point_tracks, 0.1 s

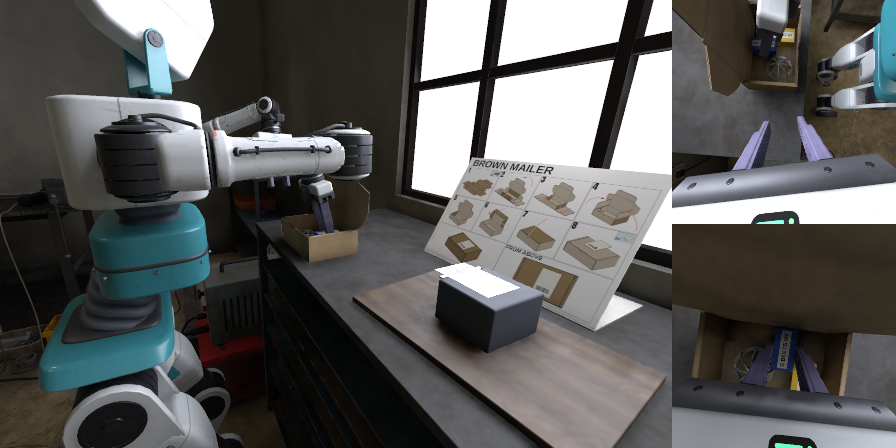R -27 29 916, 21 90 39, 46 25 -85, 38. L -192 -137 1042, 14 99 1, -77 11 -63, 50. Base. Camera 324, 1 -96 -28
0: (316.5, 195.1, 0.869)
1: (321.8, 230.0, 0.940)
2: (330.4, 235.6, 0.891)
10: (273.2, 147.2, 1.041)
11: (268.8, 182.7, 1.020)
12: (287.1, 182.1, 1.064)
base: (0.000, 0.000, 0.000)

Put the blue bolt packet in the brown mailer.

0: (316.4, 201.0, 0.874)
1: (322.0, 235.5, 0.944)
2: (330.1, 241.0, 0.897)
10: (273.1, 147.1, 1.040)
11: (268.7, 182.7, 1.019)
12: (287.0, 182.1, 1.063)
